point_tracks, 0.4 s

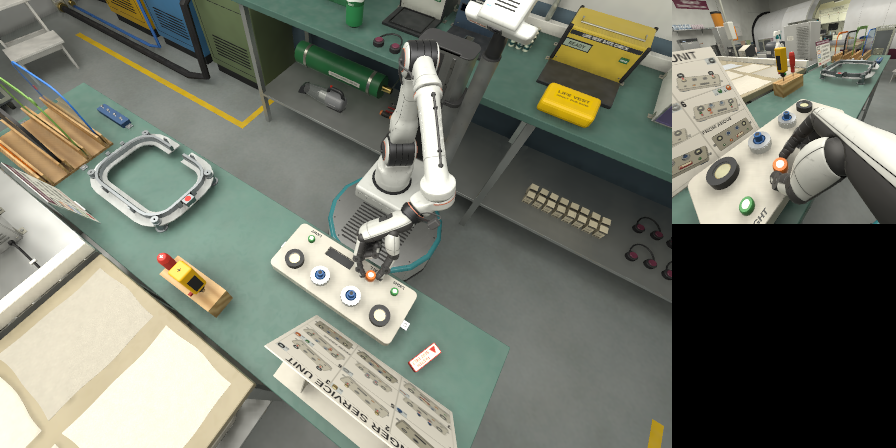R 100 139 907, -11 93 35, -98 -15 8, 12, tips 22 43 176, 22 89 177, 10 64 89, -15 61 79, -31 59 72. Base. Camera 926, 1 -49 -87
0: (376.8, 233.2, 0.865)
1: (375.8, 272.9, 0.906)
2: (364.4, 271.0, 0.908)
3: (0.022, 0.043, 0.176)
4: (0.022, 0.089, 0.177)
5: (0.010, 0.064, 0.089)
6: (-0.015, 0.061, 0.079)
7: (-0.031, 0.059, 0.072)
base: (0.000, 0.000, 0.000)

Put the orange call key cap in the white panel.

0: (376.8, 233.3, 0.865)
1: (376.6, 273.1, 0.906)
2: (363.5, 270.9, 0.909)
3: (0.022, 0.039, 0.176)
4: (0.022, 0.092, 0.178)
6: (-0.015, 0.062, 0.079)
